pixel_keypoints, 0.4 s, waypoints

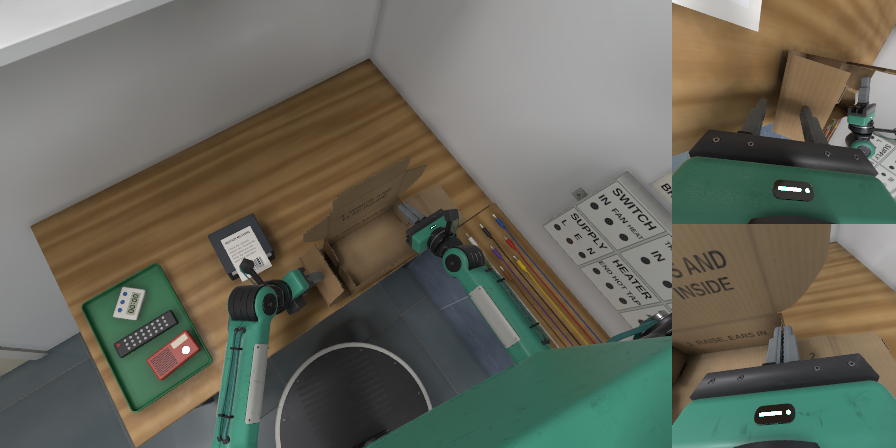R 175 -40 1023, -54 -59 60, 83 -49 27, 2. L -60 140 934, 46 -5 89, 68 -62 -39, 50. Camera 1839, 8 -35 -93

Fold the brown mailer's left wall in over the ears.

R598519504563479504567475502 L466579503506549499481582507
